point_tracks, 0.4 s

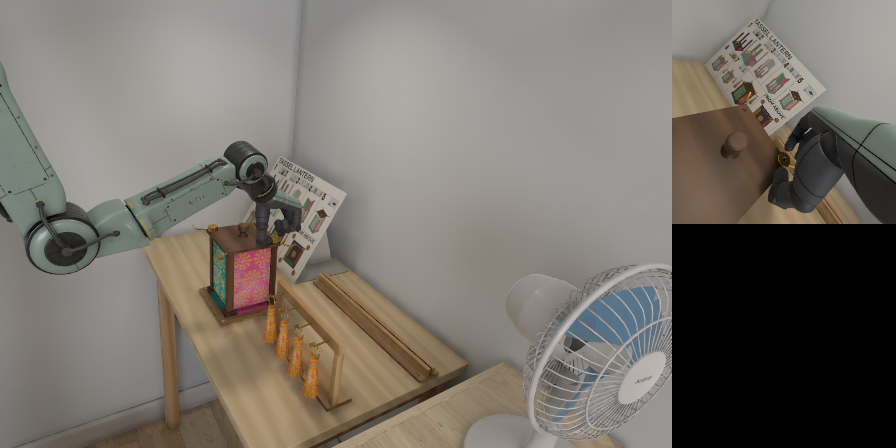R -149 40 1065, -7 91 42, 53 -32 79, 17, tips 22 30 129, 23 81 130, 8 52 89, -14 48 79. Base. Camera 660, 10 -92 -39
0: (275.2, 193.9, 1.015)
1: (269.6, 242.2, 1.051)
2: (279.3, 236.8, 1.080)
3: (0.022, 0.030, 0.129)
4: (0.023, 0.081, 0.130)
5: (0.008, 0.052, 0.089)
6: (-0.014, 0.048, 0.079)
base: (0.000, 0.000, 0.000)

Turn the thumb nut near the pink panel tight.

0: (277.1, 194.0, 1.016)
1: (273.8, 242.8, 1.050)
2: (275.8, 235.8, 1.084)
6: (-0.014, 0.049, 0.079)
